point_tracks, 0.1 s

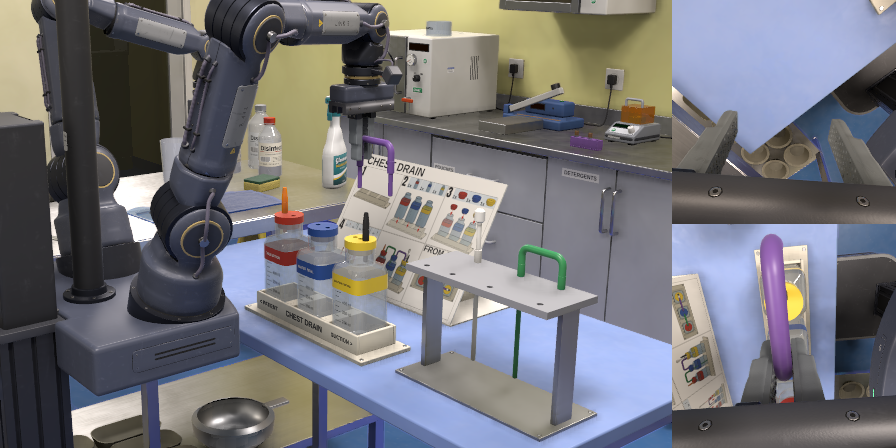R 44 -125 1688, -1 97 26, -78 16 -61, 11. L -269 -155 2070, -1 97 26, -12 25 -96, 74. Base. Camera 1534, 1 -97 -26
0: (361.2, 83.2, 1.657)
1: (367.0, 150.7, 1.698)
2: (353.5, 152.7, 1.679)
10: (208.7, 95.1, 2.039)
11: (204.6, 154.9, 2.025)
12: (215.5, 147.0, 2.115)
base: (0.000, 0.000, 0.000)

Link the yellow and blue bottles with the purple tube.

0: (340.4, 85.5, 1.702)
1: (345.3, 151.4, 1.741)
2: (333.9, 153.0, 1.725)
